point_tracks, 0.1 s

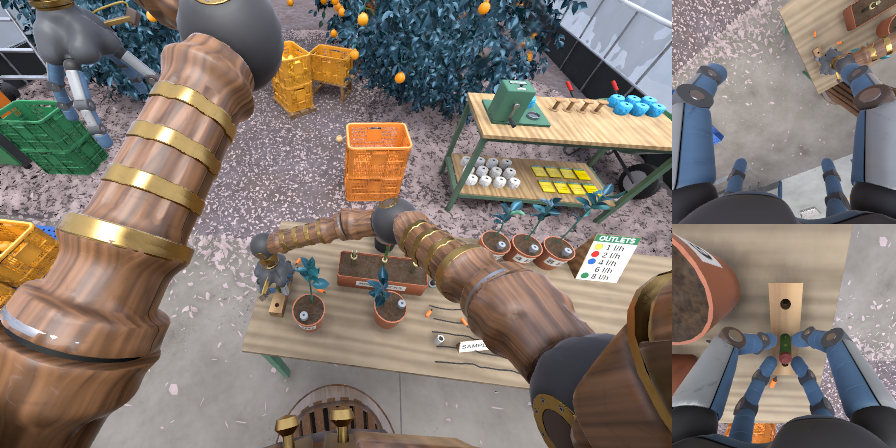R -221 239 1032, 0 61 79, -62 -62 48, 37, tips 0 -28 179, 28 0 179, 0 28 179, -28 0 179. L -463 -250 578, 0 61 79, 99 -10 8, 195, tips 0 110 179, 110 0 179, 0 -110 179, -110 0 179. Base. Camera 1061, 0 -61 -79
0: (272.7, 269.7, 0.937)
1: (282.3, 289.6, 1.019)
2: (274.8, 278.9, 1.046)
3: (0.000, -0.028, 0.179)
4: (0.028, 0.000, 0.179)
5: (0.000, 0.028, 0.179)
6: (-0.028, 0.000, 0.179)
10: (81.8, 46.1, 0.483)
11: (174.6, 105.5, 0.586)
12: (70.7, 112.1, 0.569)
13: (0.000, 0.110, 0.179)
14: (0.110, 0.000, 0.179)
15: (0.000, -0.110, 0.179)
16: (-0.110, 0.000, 0.179)
base: (0.000, 0.000, 0.000)

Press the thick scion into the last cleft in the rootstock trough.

0: (272.7, 269.7, 0.937)
1: (281.7, 288.7, 1.021)
2: (275.4, 279.7, 1.044)
3: (0.000, -0.023, 0.179)
4: (0.024, 0.000, 0.179)
5: (0.000, 0.024, 0.179)
6: (-0.022, 0.000, 0.179)
10: (81.9, 46.2, 0.483)
11: (174.6, 105.6, 0.586)
12: (70.7, 112.0, 0.569)
